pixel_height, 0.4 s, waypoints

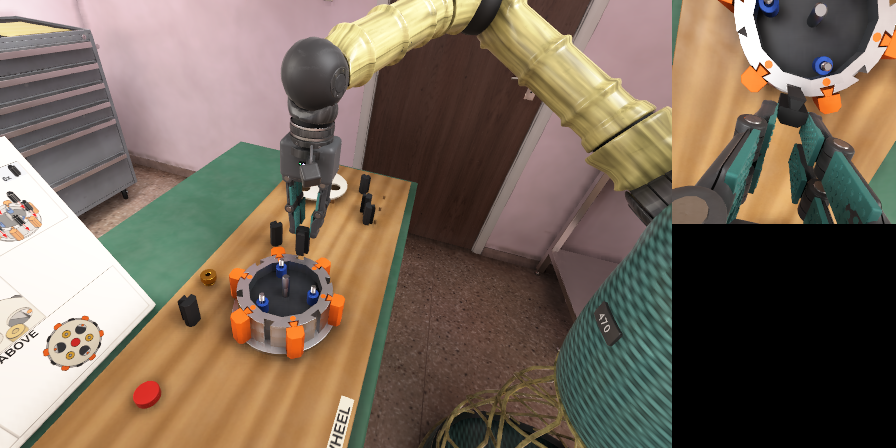R -15 332 445, 1 100 0, -97 1 24, 22. Camera 463, 6 60 80, 99 -10 0

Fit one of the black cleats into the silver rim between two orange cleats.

R306220129500500500478
